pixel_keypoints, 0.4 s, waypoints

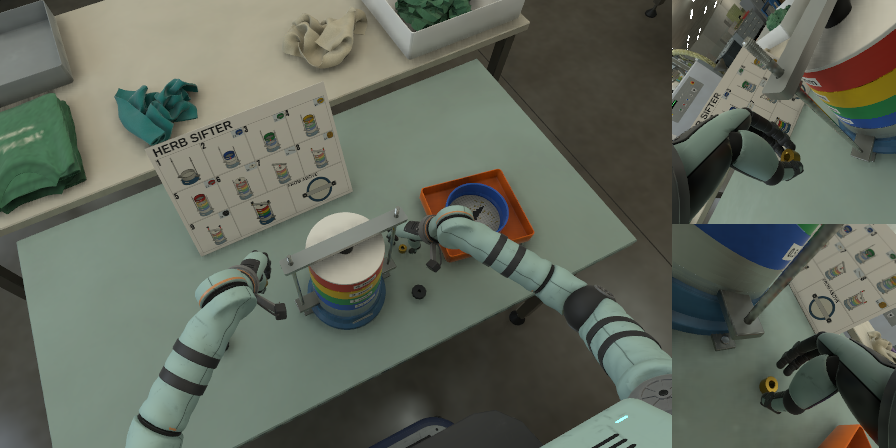R 161 52 1134, 3 47 88, -83 -48 28, 34, tips 13 16 105, 18 63 105, 3 63 105. L -140 110 906, 3 47 88, -7 88 -46, 14, tips 13 -25 104, 18 -51 105, 3 -52 105. Base. Camera 1062, -3 -46 -89

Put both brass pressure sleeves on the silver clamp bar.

R570501515573542514557527512t500500500i500500500m500500500 L415545500427590503428576497t501492498i500505498m500502499 B500500500
